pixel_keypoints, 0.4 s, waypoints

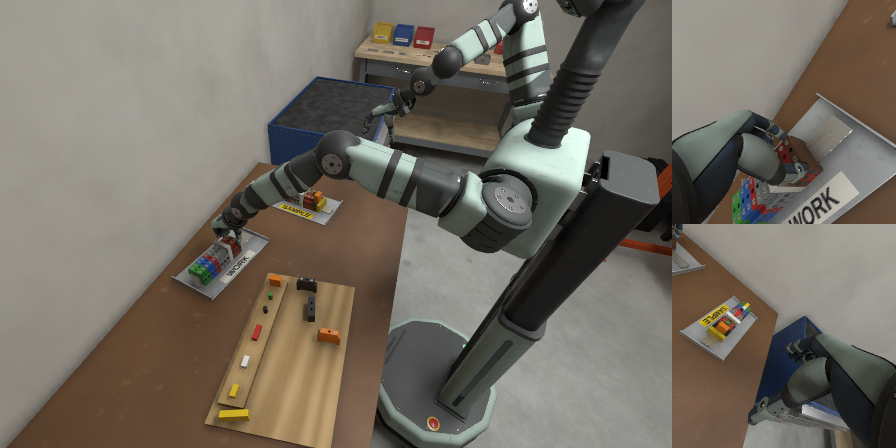R 130 -272 956, -5 74 68, -82 -42 40, 81, tips 13 -10 103, 18 89 104, 3 89 105, -11 90 102. L -310 42 914, -5 73 68, 89 34 -30, 24, tips 14 -13 105, 13 -63 105, 6 -37 53, -8 -36 46. Base. Camera 718, 5 -74 -68

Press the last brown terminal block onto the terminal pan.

R546308500 L386473500401525498387516501t500501500i500499500m500500501r500500500 B500500500
